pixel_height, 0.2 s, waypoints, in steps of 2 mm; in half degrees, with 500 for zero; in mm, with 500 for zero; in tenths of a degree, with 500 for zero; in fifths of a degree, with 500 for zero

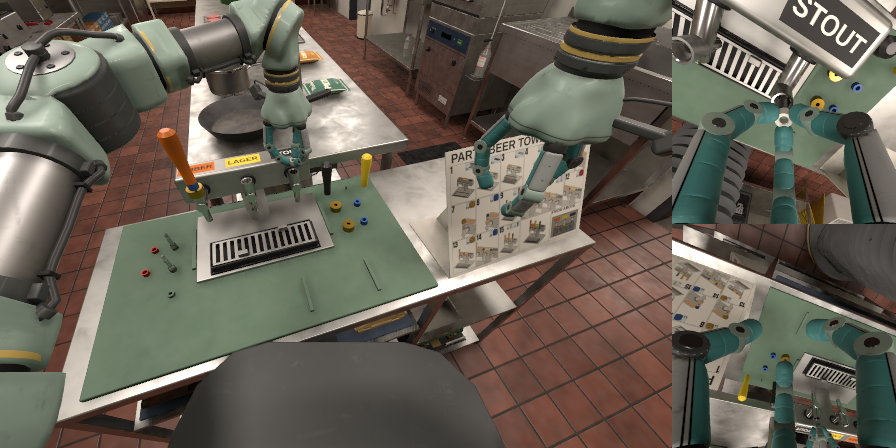R 229 238 271, 0 100 0, -99 0 -17, 45, tips 0 -31 146, 26 16 146, -26 15 146. L -94 344 499, -1 100 0, 21 0 98, 11, tips 0 14 145, 13 -6 146, -11 -7 146. Base. Head 0 48. Camera 1383, 0 75 67, 100 0 0

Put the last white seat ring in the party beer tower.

R509190573500500500499t500502500i500500500m500500500 L291157520500500500489t500496498i493504497m506503497 B500500500 E501500
